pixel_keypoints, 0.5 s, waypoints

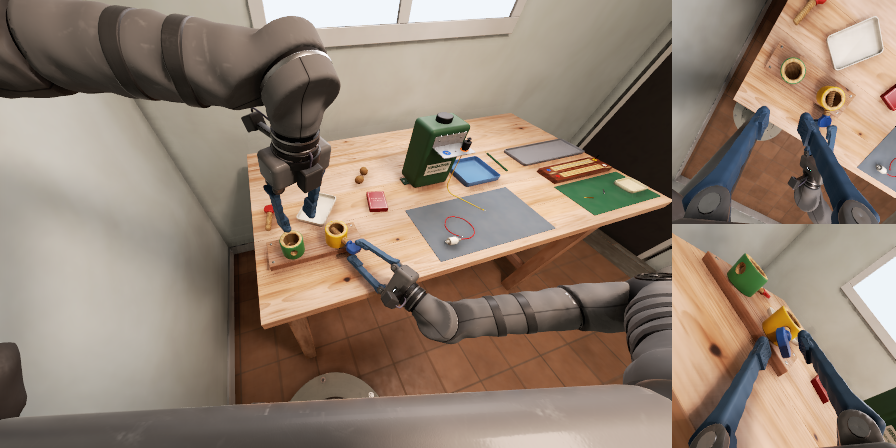R 60 76 613, -67 -54 51, 34 -84 -42, 40. L -77 -16 443, -13 56 82, 76 -48 45, 42. Camera 573, 0 -65 -76

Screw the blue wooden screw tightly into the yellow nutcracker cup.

R581599388534559391546532381 L460418500473476500447498500
